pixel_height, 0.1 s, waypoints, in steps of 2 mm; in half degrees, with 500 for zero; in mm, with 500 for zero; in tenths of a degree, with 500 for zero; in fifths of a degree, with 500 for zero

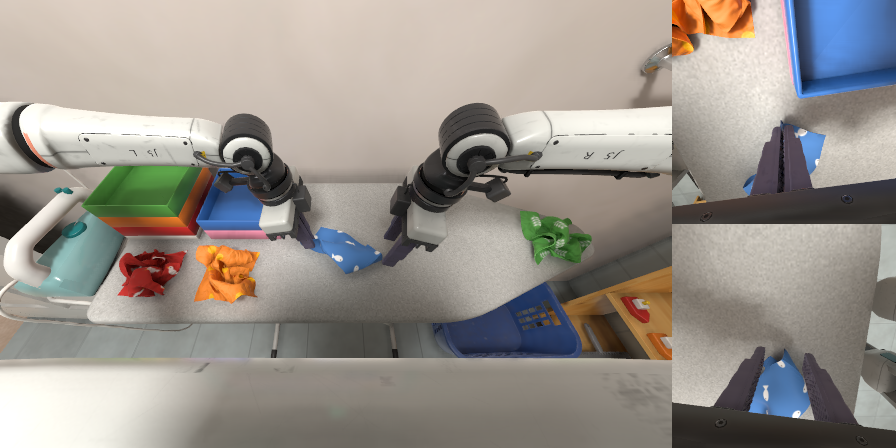R 112 407 225, -14 99 3, -18 0 -98, 50. L -61 436 258, 21 98 0, 0 0 100, 3. Base. Head 0 55. Camera 1343, 0 82 57, 100 0 0

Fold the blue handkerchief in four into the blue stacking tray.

R382251459500501500500 L308240453499500501497 B500500500 E500500
